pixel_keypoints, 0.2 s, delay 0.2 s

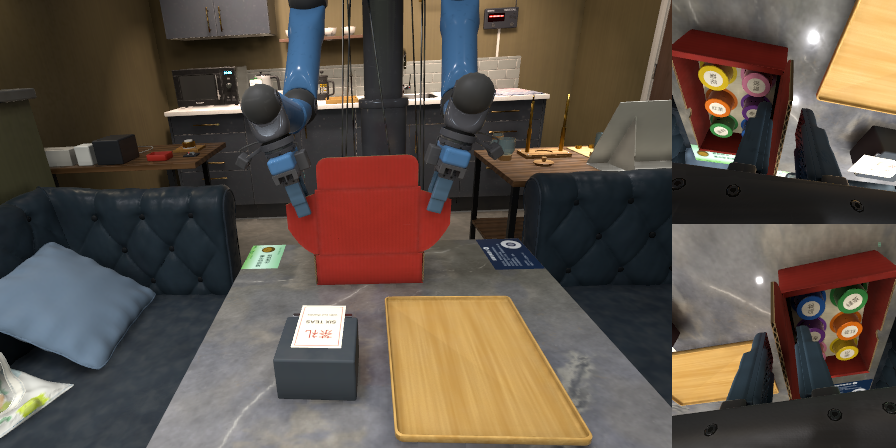R -67 -34 871, 34 88 34, 5 -38 93, 24. L 201 -42 853, -24 90 37, -5 37 -93, 24. Base. Camera 1226, -5 -93 -37

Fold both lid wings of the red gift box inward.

R446395500466478510468471491 L616384500597471510595465490 B500500500
